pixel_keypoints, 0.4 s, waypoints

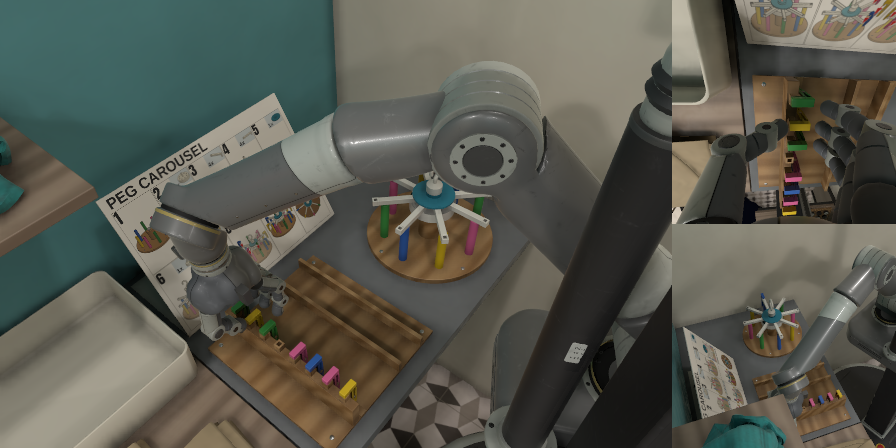R -163 166 917, 11 64 76, 64 -63 44, 37, tips 0 -7 173, 30 56 178, 0 54 178, -30 56 178. Base. Camera 847, -4 -70 -71

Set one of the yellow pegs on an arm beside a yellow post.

R386587503392663501418625504t500500499i500500500m500500500r500500500 B500500500
